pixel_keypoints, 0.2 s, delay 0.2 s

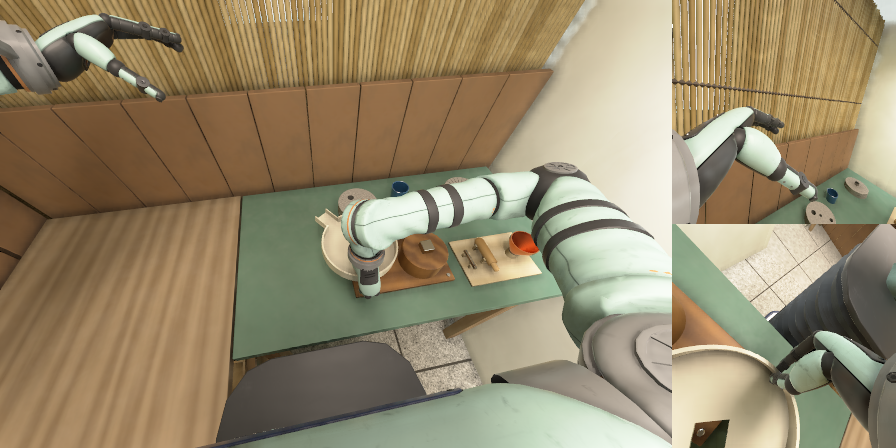R 61 124 535, -10 18 98, 13 98 -16, 0, tips 14 33 104, 14 44 104, 5 37 54. L -231 -214 322, 87 16 47, 0 95 -32, 81, tips 13 10 103, 18 -89 104, 3 -89 105. Base. Camera 612, 1 -59 -81

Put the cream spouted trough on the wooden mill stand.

R598572492562565487567577490t502525487i504477487m500500501 L201187499322306500338224500
